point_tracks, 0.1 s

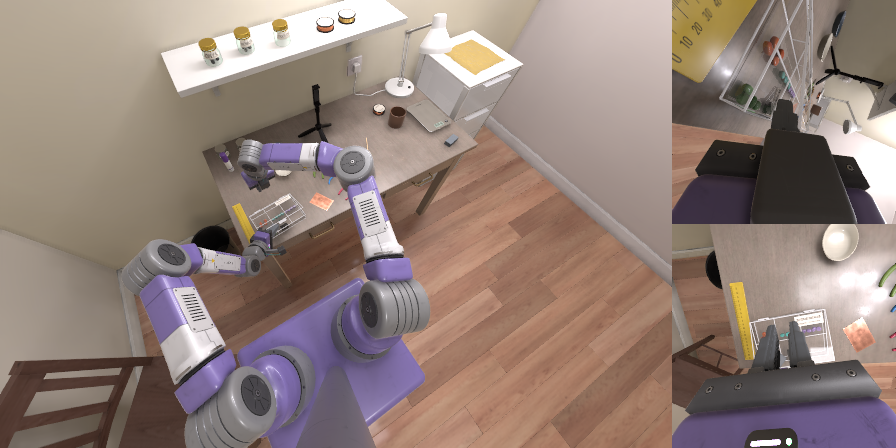R -271 -140 916, -16 22 96, 81 -52 26, 18. L -244 13 996, 21 -56 80, 11 -80 -59, 0. Camera 940, 0 -45 -89
0: (256.4, 171.1, 0.801)
1: (256.3, 187.3, 0.912)
2: (265.5, 182.4, 0.921)
10: (259.9, 245.4, 0.900)
11: (273.5, 224.3, 0.990)
12: (273.7, 228.2, 1.001)

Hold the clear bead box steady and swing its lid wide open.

0: (256.4, 171.1, 0.801)
1: (256.7, 187.1, 0.912)
2: (265.1, 182.6, 0.921)
